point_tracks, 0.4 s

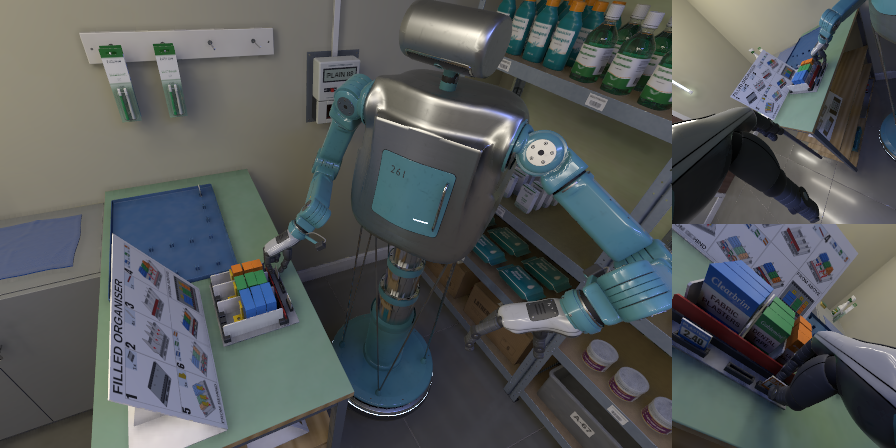R -180 137 1104, -14 79 60, -95 6 -30, 2, tips 15 34 125, 16 59 126, 6 43 69. L 297 216 643, -6 77 63, 98 16 -10, 96, tips 15 12 123, 21 -106 124, 4 -106 125. Base. Camera 857, 6 -77 -63
0: (277.2, 238.2, 1.032)
1: (279.2, 268.0, 1.107)
2: (271.9, 268.7, 1.101)
3: (0.015, 0.034, 0.125)
4: (0.016, 0.059, 0.126)
5: (0.006, 0.043, 0.069)
10: (530.9, 302.3, 0.567)
11: (537.4, 351.8, 0.637)
12: (469.9, 339.2, 0.648)
13: (0.015, 0.012, 0.123)
14: (0.021, -0.106, 0.124)
15: (0.004, -0.106, 0.125)
base: (0.000, 0.000, 0.000)

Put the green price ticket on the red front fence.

0: (268.1, 220.1, 1.006)
1: (272.0, 251.5, 1.083)
2: (264.4, 252.3, 1.076)
5: (0.006, 0.044, 0.073)
10: (530.8, 302.4, 0.567)
11: (537.3, 351.9, 0.637)
12: (469.8, 339.3, 0.648)
